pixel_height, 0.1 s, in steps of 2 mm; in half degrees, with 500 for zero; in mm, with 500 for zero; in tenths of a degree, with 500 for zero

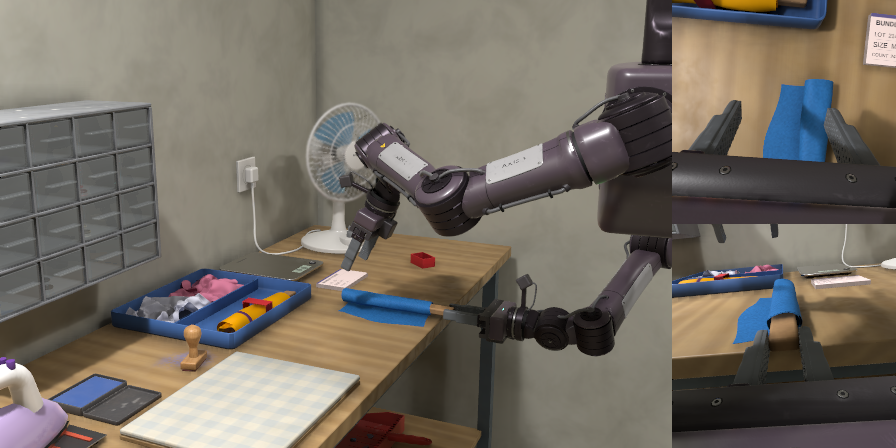R 236 566 1520, -90 -1 44, 44 0 90, 27. L 38 461 1561, -37 91 18, 44 0 90, 77. Base. Camera 1405, 0 24 97, 100 1 0

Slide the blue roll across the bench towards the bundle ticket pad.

R452313417500500499494 L355258472 B500500500
